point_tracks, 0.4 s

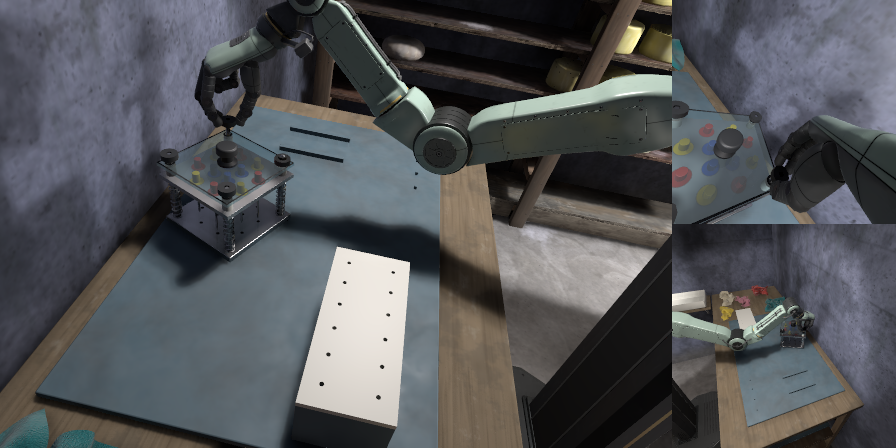R -203 -204 848, -19 75 64, -97 -3 -24, 20, tips 20 36 149, 31 76 150, 8 75 149, -13 51 67. Base. Camera 1493, 12 -75 -66
0: (230.0, 52.5, 0.772)
1: (238.7, 116.2, 0.853)
2: (216.7, 114.3, 0.843)
3: (0.020, 0.036, 0.149)
4: (0.031, 0.076, 0.150)
5: (0.008, 0.075, 0.149)
6: (-0.013, 0.051, 0.067)
base: (0.000, 0.000, 0.000)

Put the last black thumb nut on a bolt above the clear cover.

0: (230.1, 55.3, 0.775)
1: (234.8, 118.2, 0.854)
2: (220.9, 116.9, 0.848)
3: (0.021, 0.046, 0.146)
4: (0.030, 0.070, 0.148)
5: (0.008, 0.071, 0.148)
6: (-0.013, 0.052, 0.067)
